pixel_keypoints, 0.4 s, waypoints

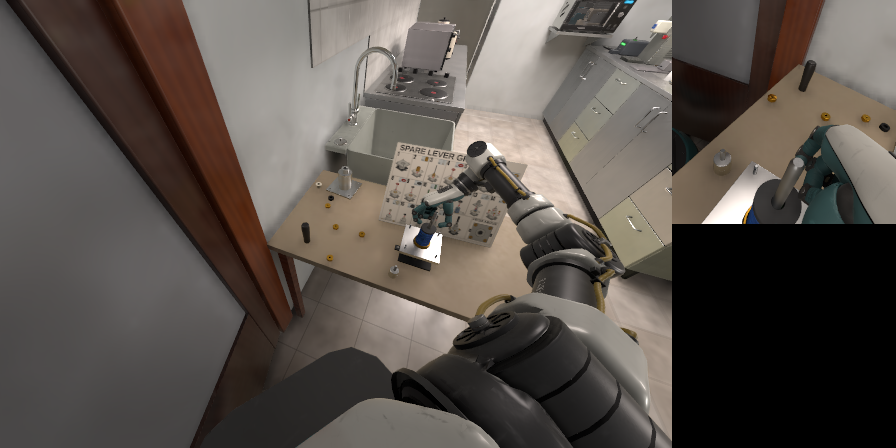R 291 8 700, -10 89 45, -98 -17 12, 30, tips 16 16 107, 16 78 107, 6 44 74, -10 40 66, -21 39 59. Base. Head -29 46. Camera 672, 2 -67 -75

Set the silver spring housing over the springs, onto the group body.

R605430499603488498583483499t500499500i500499500m500500500r500500500l500500500 B500500500
